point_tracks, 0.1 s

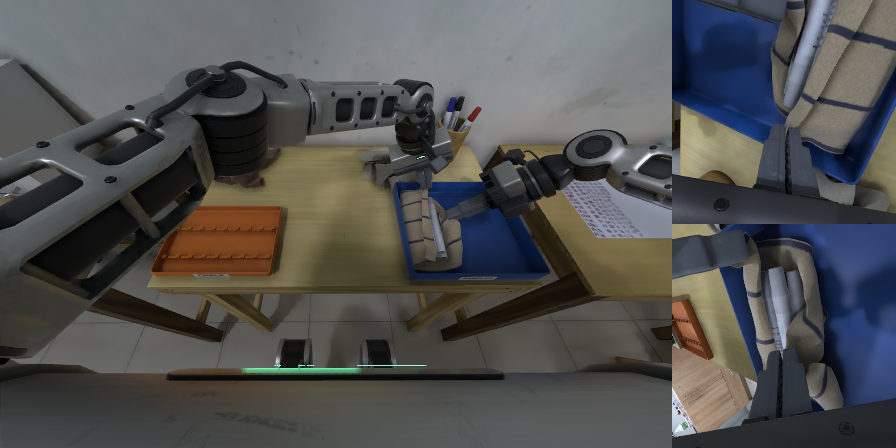R 245 -20 466, -69 40 60, 72 39 58, 2. L 210 -95 524, 43 51 75, -90 24 36, 2. Base. Head 0 56. Camera 441, 0 -56 -83
0: (521.9, 184.6, 0.394)
1: (450.8, 211.3, 0.460)
2: (455.1, 215.6, 0.472)
10: (416.4, 142.7, 0.435)
11: (419.8, 183.7, 0.528)
12: (429.6, 180.9, 0.520)
base: (0.000, 0.000, 0.000)
head: (-0.001, 0.980)

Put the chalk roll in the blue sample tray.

0: (522.0, 184.5, 0.394)
1: (450.7, 211.1, 0.459)
2: (455.3, 215.6, 0.473)
10: (416.5, 143.8, 0.437)
11: (419.8, 184.5, 0.530)
12: (430.7, 181.3, 0.522)
head: (-0.003, 0.978)
